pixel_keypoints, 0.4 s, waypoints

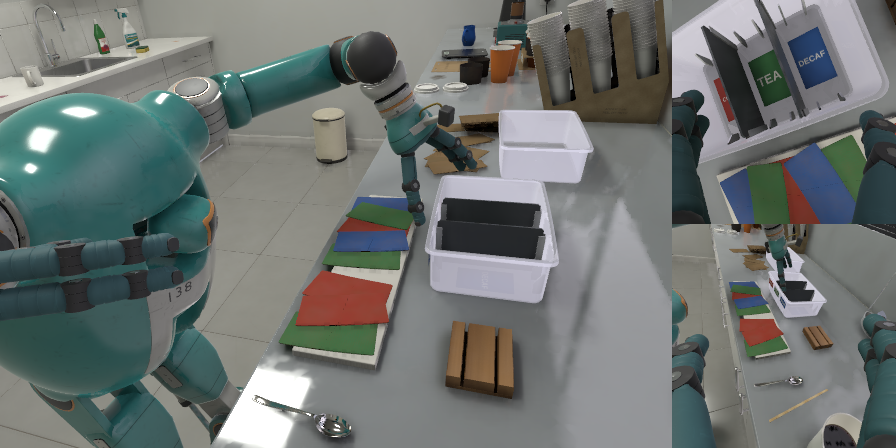R -176 24 355, 66 -16 74, 75 3 -66, 126, tips 0 -75 146, 12 74 147, -12 74 147. L 174 -59 738, 52 78 35, -62 63 -47, 126, tips 0 75 146, 12 -74 147, -12 -74 146. Base. Camera 482, -8 -86 -51

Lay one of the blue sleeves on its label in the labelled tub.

R105607501 L540348531530476571602413503t500500500i500500500m500500500 B500500500
